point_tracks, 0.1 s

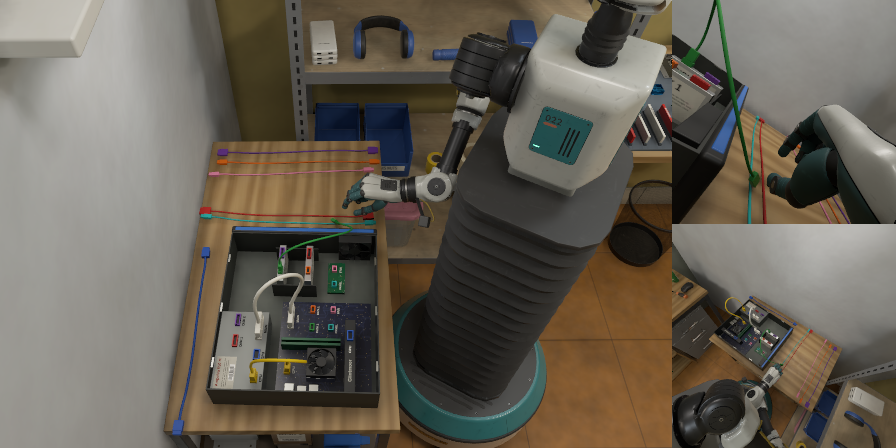R 41 -39 1436, -63 42 65, -77 -43 -47, 11, tips 15 28 124, 15 65 125, 7 43 74, -10 41 66, -22 39 60. Base. Camera 1215, 0 -59 -81
0: (383.5, 185.8, 1.358)
1: (355.7, 210.3, 1.444)
2: (346.4, 204.9, 1.429)
3: (0.015, 0.028, 0.124)
4: (0.015, 0.065, 0.125)
5: (0.007, 0.043, 0.074)
6: (-0.010, 0.041, 0.066)
7: (-0.022, 0.039, 0.060)
base: (0.000, 0.000, 0.000)

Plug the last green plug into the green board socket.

0: (384.9, 186.1, 1.361)
1: (357.4, 210.7, 1.447)
2: (348.1, 205.4, 1.432)
5: (0.007, 0.044, 0.074)
7: (-0.022, 0.040, 0.059)
